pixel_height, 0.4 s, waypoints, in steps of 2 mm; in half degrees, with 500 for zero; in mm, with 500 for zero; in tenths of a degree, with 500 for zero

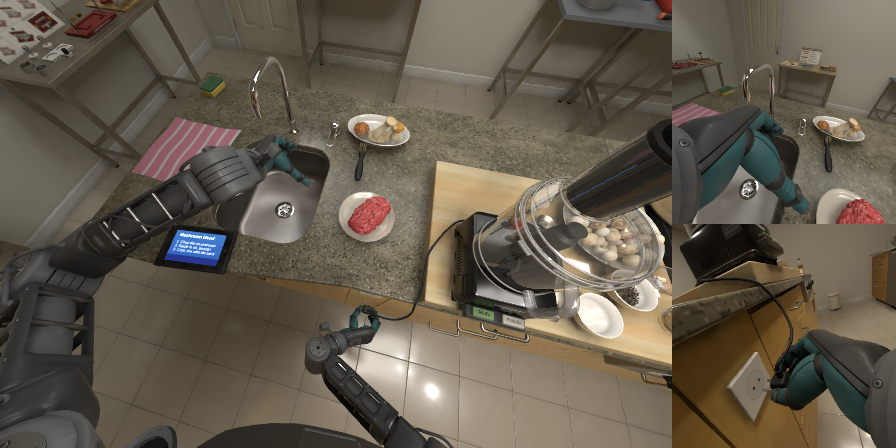R 106 825 49, 30 60 74, 95 -11 -29, 24, tips 17 27 124, 22 66 125, 4 65 126, -13 60 122. L -93 437 364, 57 79 22, 36 0 -93, 96, tips 15 12 123, 21 -104 125, 4 -106 126, -13 -107 122. Base. Camera 1598, 0 91 42, 100 0 0

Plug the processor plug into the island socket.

R368306386497501498485t502532488i499482494m501489496r500496498 L297162581t500500500i500498500m500500500r500500500 B500500500
